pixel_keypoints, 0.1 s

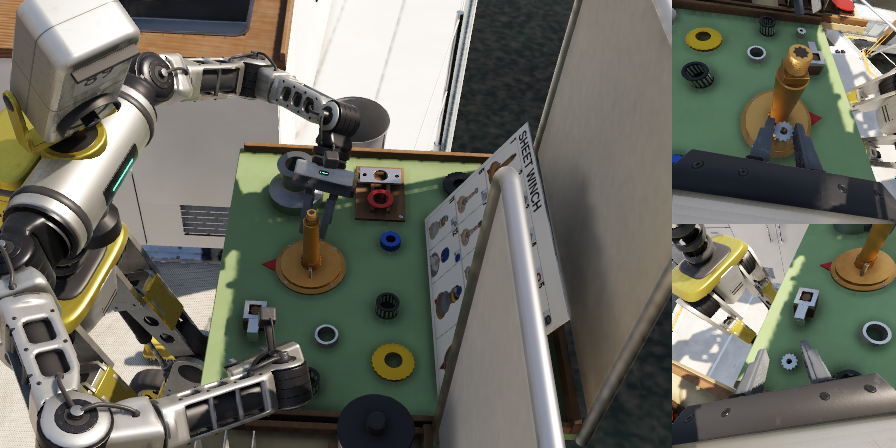R -139 219 1306, -35 0 94, 89 -32 33, 45. L -42 10 1499, -23 97 7, -95 -24 18, 26. Base. Camera 1184, 3 -67 -74

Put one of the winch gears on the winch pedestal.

L491416502472508500481512504 B500500500
